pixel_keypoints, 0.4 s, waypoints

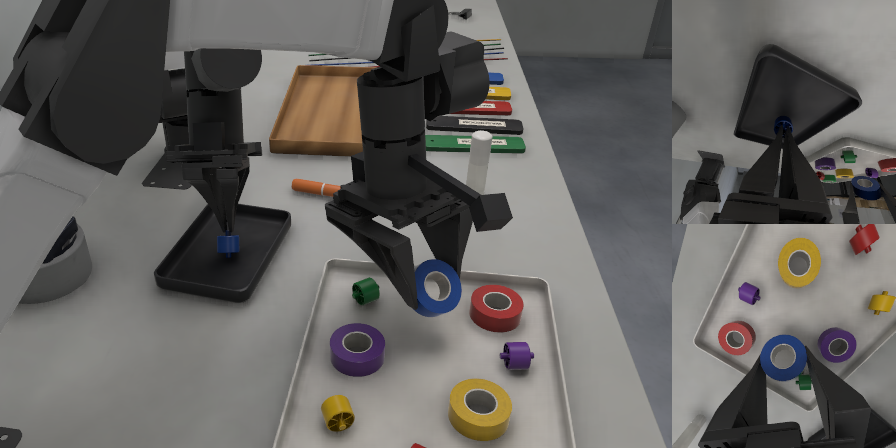R 92 58 624, 10 88 46, -80 35 -49, 51. L -124 -2 757, 3 99 15, 100 -3 0, 5. Camera 464, 0 -83 -56

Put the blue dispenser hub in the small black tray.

R591416499621569498569611502 L387341501409498500375499500
